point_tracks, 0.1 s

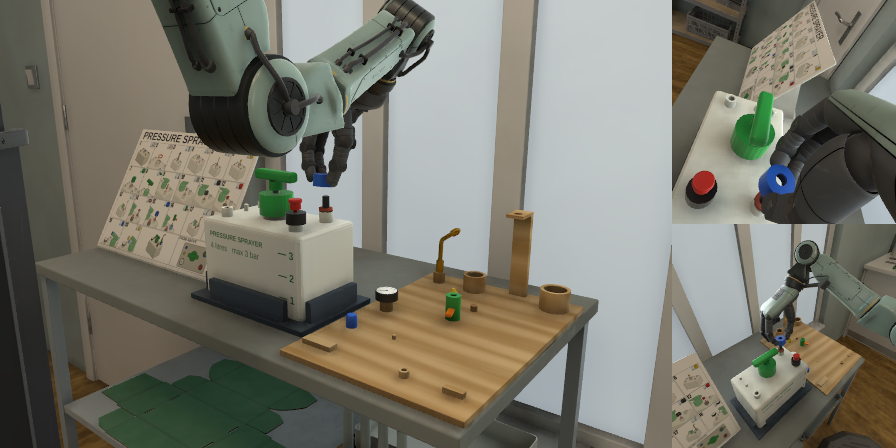R -17 -83 959, -14 98 15, -55 -20 81, 25, tips 20 34 149, 31 79 149, 8 78 150, -13 51 67. Base. Camera 385, -1 -97 -24
0: (334.9, 98.8, 0.941)
1: (332.4, 174.4, 0.941)
2: (317.6, 170.9, 0.977)
3: (0.020, 0.034, 0.149)
4: (0.031, 0.079, 0.149)
5: (0.008, 0.078, 0.150)
6: (-0.013, 0.051, 0.067)
base: (0.000, 0.000, 0.000)

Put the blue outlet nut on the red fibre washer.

0: (334.8, 100.5, 0.941)
1: (330.4, 175.6, 0.947)
2: (320.4, 173.1, 0.972)
3: (0.021, 0.049, 0.145)
4: (0.030, 0.073, 0.148)
5: (0.007, 0.071, 0.147)
6: (-0.013, 0.051, 0.068)
